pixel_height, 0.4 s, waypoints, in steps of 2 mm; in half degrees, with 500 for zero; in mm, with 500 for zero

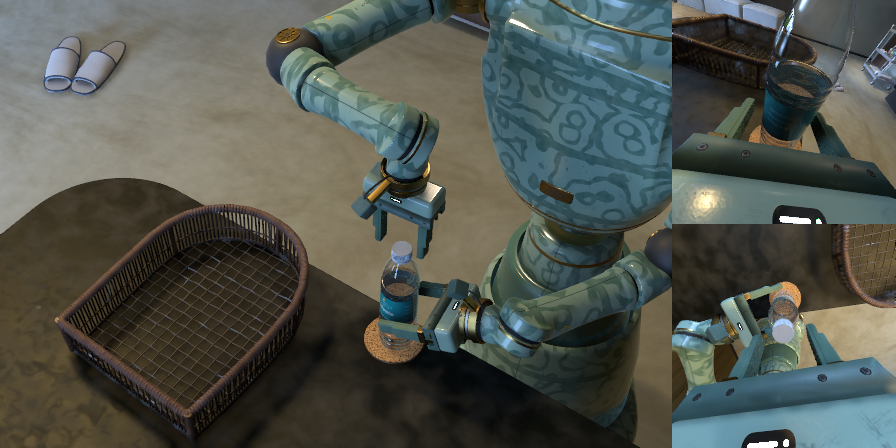R 92 1168 1072, 1 100 0, -85 0 52, 60. L 93 1320 1068, -84 31 45, 47 0 88, 79. Camera 2164, 0 73 69, 100 1 0

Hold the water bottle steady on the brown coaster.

R401239498501589500500 L392304420500499500476
